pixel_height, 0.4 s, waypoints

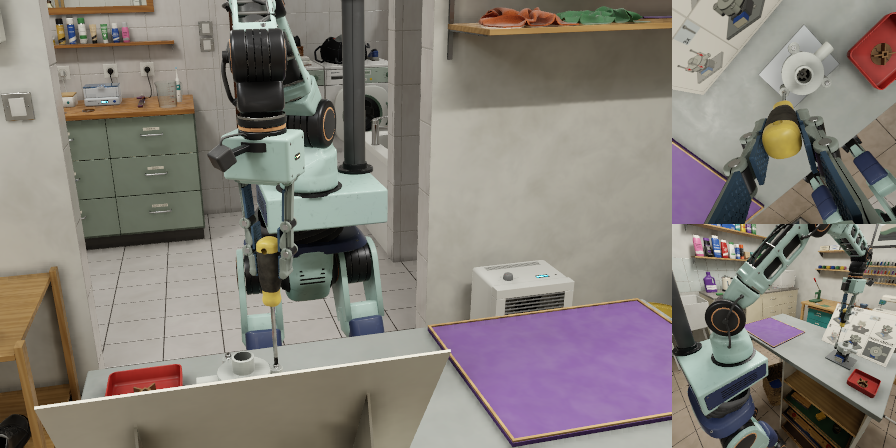R -100 361 863, 0 100 0, -95 0 31, 31. Base. Camera 636, -1 34 94, 100 2 0

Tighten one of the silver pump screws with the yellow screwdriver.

R270261272501599501469 B500500500
